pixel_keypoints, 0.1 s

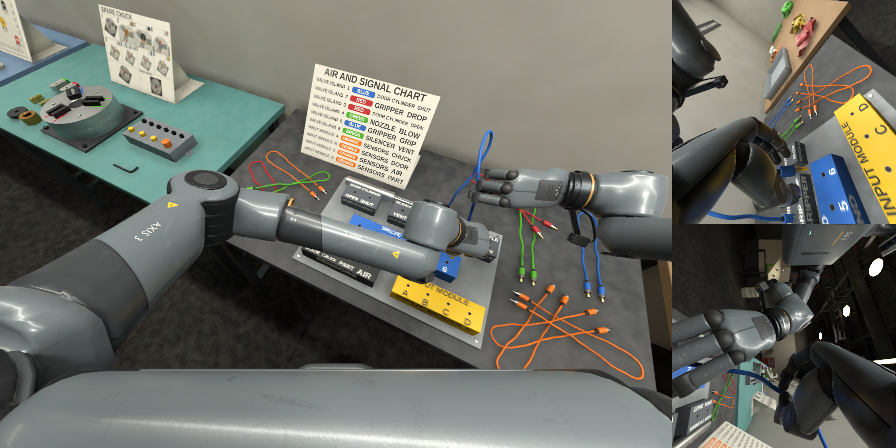R 277 -72 529, -51 -27 82, -86 8 -51, 0, tips 17 36 108, 24 53 110, 6 45 64, -14 43 56. L 279 57 610, 11 18 98, -99 -6 13, 38, tips 17 -19 124, 26 -73 125, 6 -74 124, -15 -74 121. Base. Head 0 57. Camera 715, 0 -54 -84

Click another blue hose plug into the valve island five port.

R705463499t501507497i499493496m500500500r500499501 L640527500608534499630537501t500495500i499505500m500505500r500505500
